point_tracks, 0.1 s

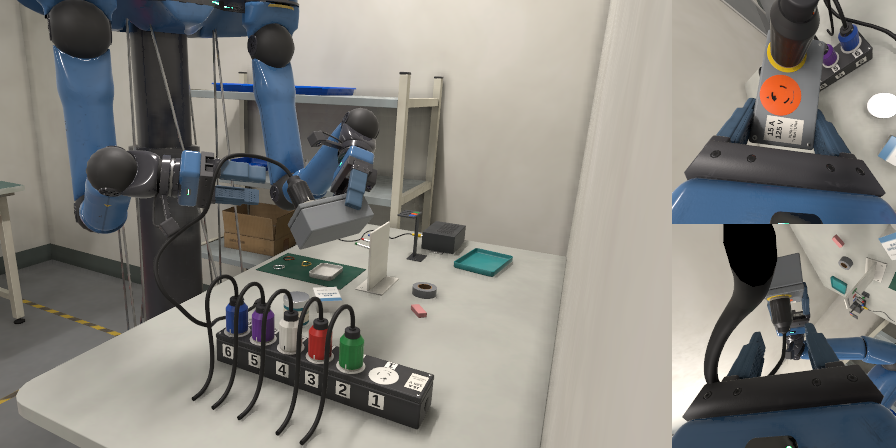R -139 -65 830, 95 8 30, -30 50 81, 57. L 16 -19 873, -15 81 -56, -35 49 80, 74. Base. Camera 471, 4 -96 -27
0: (180.5, 177.5, 0.794)
1: (257.8, 172.0, 0.799)
2: (250.3, 197.4, 0.861)
10: (352.7, 163.1, 0.941)
11: (334.6, 225.3, 0.911)
12: (353.8, 198.9, 0.836)
base: (0.000, 0.000, 0.000)

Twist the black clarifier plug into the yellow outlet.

0: (153.3, 174.6, 0.781)
1: (231.9, 171.0, 0.784)
2: (226.2, 197.6, 0.846)
10: (353.4, 159.1, 0.936)
11: (334.9, 219.6, 0.901)
12: (353.6, 195.6, 0.834)
